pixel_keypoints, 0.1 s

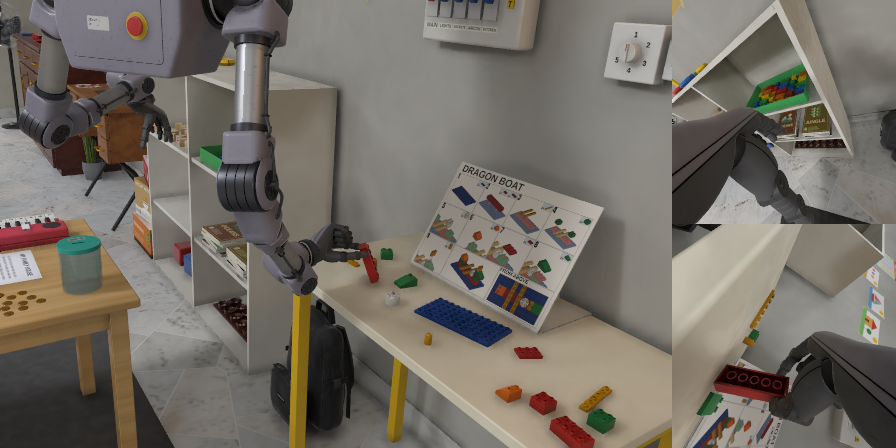R 62 61 1475, 99 7 15, -10 -47 88, 16, tips 14 25 125, 22 66 125, 5 45 63, -12 43 56, -28 40 51. L -547 -250 1850, -5 94 34, -39 30 -87, 96, tips 15 12 123, 26 -105 124, 5 -106 125, -16 -106 122, -40 -102 103. Base. Camera 647, 5 -94 -34

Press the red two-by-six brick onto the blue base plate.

R472527504520544509519538499t502514497i499487496m500500500r500500500l500500500 L318317500 B500500500
